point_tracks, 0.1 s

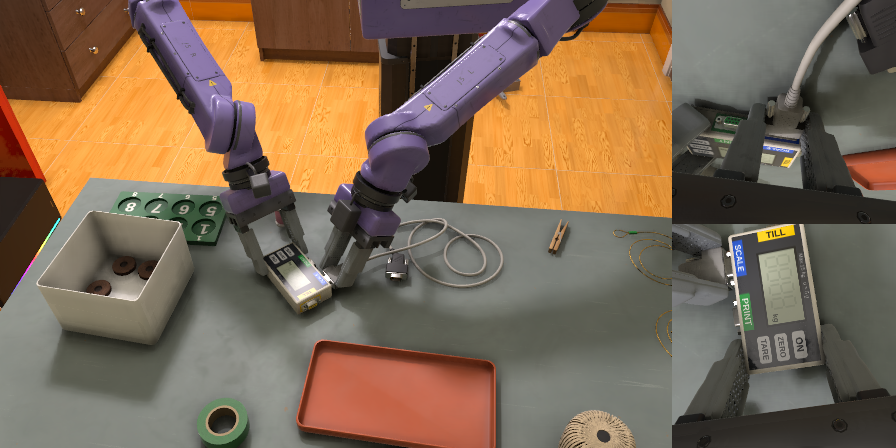R -85 49 954, 32 90 30, -83 42 -38, 60. L 3 68 924, -38 83 42, 56 56 -61, 32. Camera 718, -5 -72 -70
0: (250.9, 182.9, 0.918)
1: (301.3, 243.7, 0.969)
2: (256.6, 266.6, 0.939)
10: (369.4, 200.9, 0.874)
11: (347.0, 279.8, 0.909)
12: (327.4, 258.5, 0.940)

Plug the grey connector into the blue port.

0: (250.6, 182.8, 0.919)
1: (298.0, 245.3, 0.967)
2: (258.6, 264.9, 0.942)
10: (369.2, 200.0, 0.876)
11: (344.7, 276.9, 0.913)
12: (328.7, 259.5, 0.939)
